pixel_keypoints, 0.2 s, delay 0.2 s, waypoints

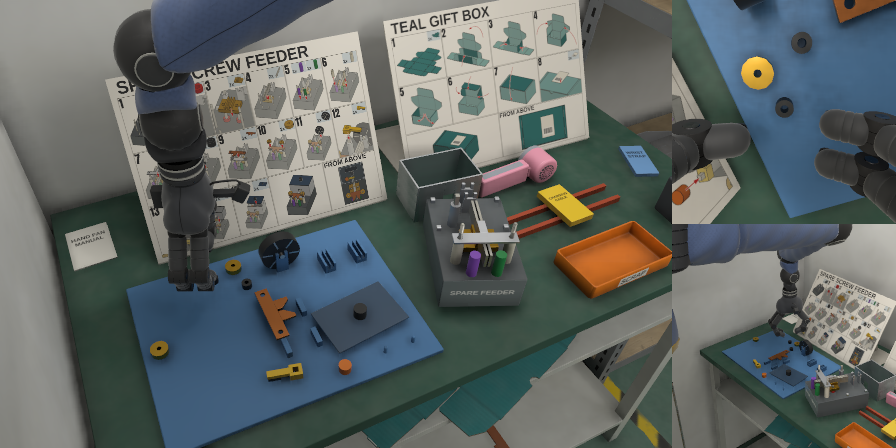R -204 62 929, 0 73 68, 0 68 -73, 45, tips 0 -35 159, 15 33 160, -15 33 160. Base. Camera 734, 0 -73 -69

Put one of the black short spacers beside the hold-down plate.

R356475502371540500365582504t500500500i500499500m500499500 B500500500
